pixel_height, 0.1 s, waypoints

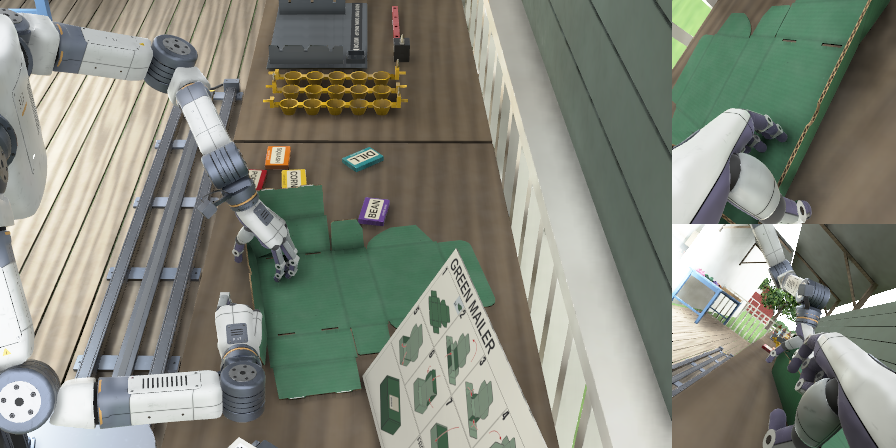R -203 1080 1156, -10 71 70, -10 -71 70, 28, tips 16 17 107, 16 77 107, 6 44 74, -10 40 66, -21 39 60. L -169 1107 1368, -19 98 9, -91 -21 37, 81, tips 15 -3 124, 21 -91 126, 3 -107 122, -13 -93 121, -27 -96 107. Base. Camera 1135, -1 59 81, 100 1 0

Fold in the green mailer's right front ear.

R227328057500500500499t500500500i499500500m500500500r500500500l500500500 L250266021502498506489t500495500i500503500m501513503r500503500l500503501 B500500500
